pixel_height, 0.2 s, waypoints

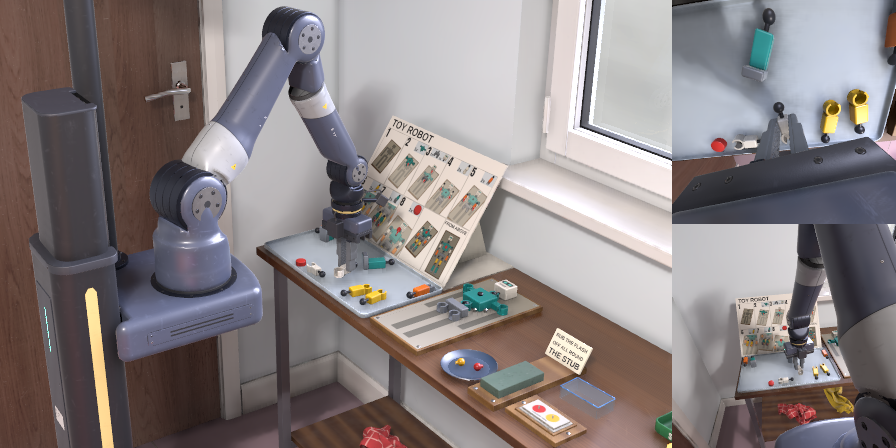R 22 987 2002, 0 100 0, 68 0 -73, 15. Base. Camera 1032, 0 41 91, 100 0 0

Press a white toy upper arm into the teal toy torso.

R355254072500500500485 B500500500
